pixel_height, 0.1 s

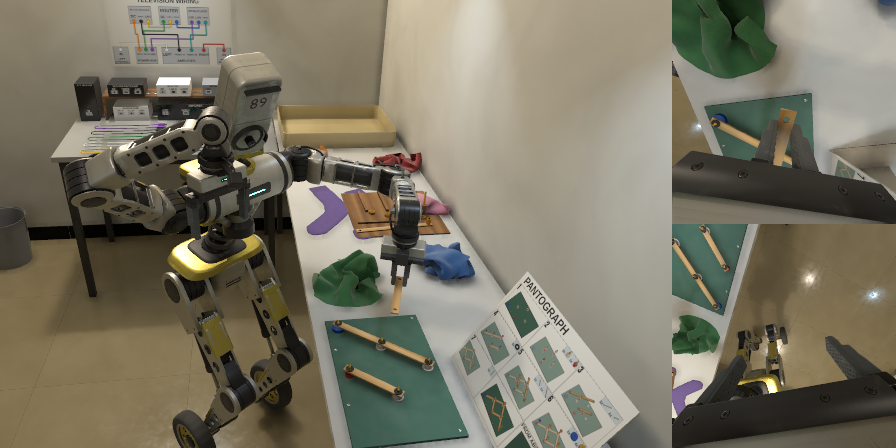R -210 578 968, 0 100 0, -68 0 -73, 110. L 209 856 1172, 0 100 0, 98 0 -19, 19. Base. Camera 999, 2 51 86, 100 -5 0

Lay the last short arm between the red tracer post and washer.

R220221421500500500500 L392290143500521500481 B500500500
